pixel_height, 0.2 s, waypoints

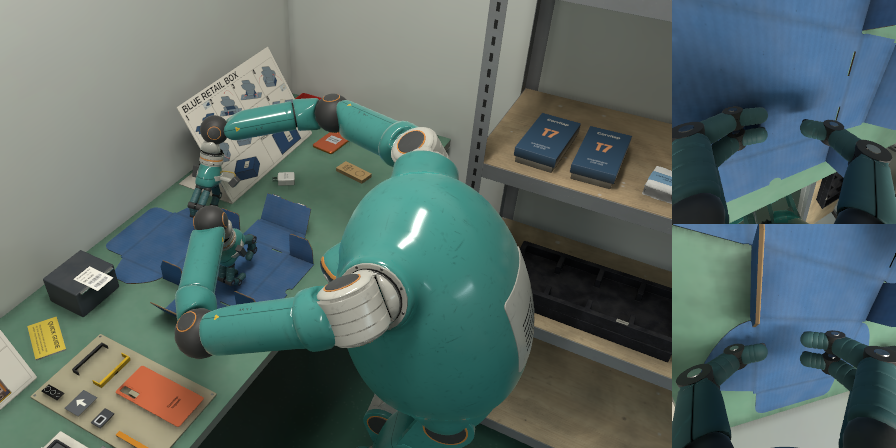R -348 1150 1442, -17 93 -32, -28 -35 -89, 32, tips 0 -25 130, 12 24 131, -12 24 130. L -231 1178 1279, 20 91 36, 46 -42 78, 32, tips 0 25 130, 12 -24 130, -12 -24 131. Base. Camera 1201, 0 63 78, 100 1 0

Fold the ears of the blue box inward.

R205220039500500501499t500499500i500501500m500501501 L247270005500500500500t500501500i500501500m500500500
